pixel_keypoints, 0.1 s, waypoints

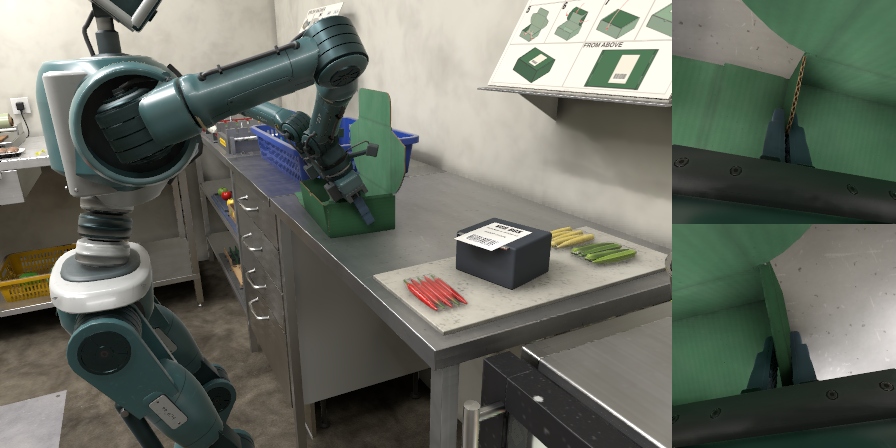R 68 -16 1152, 48 77 42, 29 31 -90, 15. L 13 -83 1361, 51 75 42, 30 30 -91, 2. Base. Camera 402, -4 -94 -33

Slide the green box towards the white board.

R504427502527488499532495505 L481401503504456507502454501 B500500500
